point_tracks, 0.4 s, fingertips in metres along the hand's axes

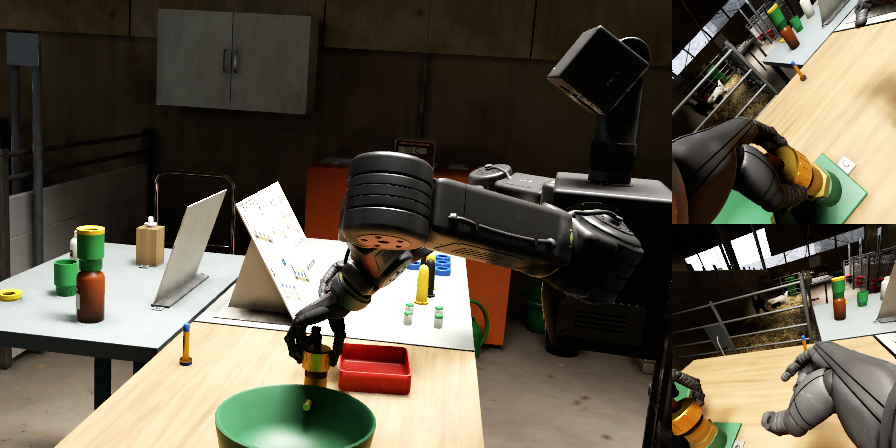R 2 133 1350, -31 69 -65, -94 -12 32, 27, tips 12 12 104, 12 66 105, 5 36 62, -8 33 56, -18 33 50. L -30 208 1179, -5 98 19, 94 11 -32, 38, tips 14 -14 104, 21 -64 105, 4 -64 105, -8 -35 48, -18 -35 43. Base. Camera 1339, 6 -98 -18
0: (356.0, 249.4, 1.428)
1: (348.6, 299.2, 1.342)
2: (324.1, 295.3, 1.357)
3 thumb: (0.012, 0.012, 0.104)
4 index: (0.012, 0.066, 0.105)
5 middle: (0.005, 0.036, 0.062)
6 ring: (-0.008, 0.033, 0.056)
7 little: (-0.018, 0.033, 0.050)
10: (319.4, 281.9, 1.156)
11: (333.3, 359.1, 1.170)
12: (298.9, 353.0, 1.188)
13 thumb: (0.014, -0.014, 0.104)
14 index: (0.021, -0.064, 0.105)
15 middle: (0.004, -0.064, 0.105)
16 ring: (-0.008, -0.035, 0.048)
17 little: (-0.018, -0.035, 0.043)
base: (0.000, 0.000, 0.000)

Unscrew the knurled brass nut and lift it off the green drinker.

0: (355.7, 249.4, 1.428)
1: (348.4, 299.3, 1.342)
2: (323.8, 295.4, 1.357)
5 middle: (0.006, 0.036, 0.062)
7 little: (-0.018, 0.032, 0.050)
10: (319.8, 282.4, 1.156)
11: (327.2, 354.5, 1.191)
12: (304.4, 358.9, 1.167)
13 thumb: (0.016, -0.051, 0.091)
14 index: (0.018, -0.042, 0.099)
15 middle: (0.004, -0.044, 0.098)
16 ring: (-0.008, -0.035, 0.047)
17 little: (-0.018, -0.034, 0.044)
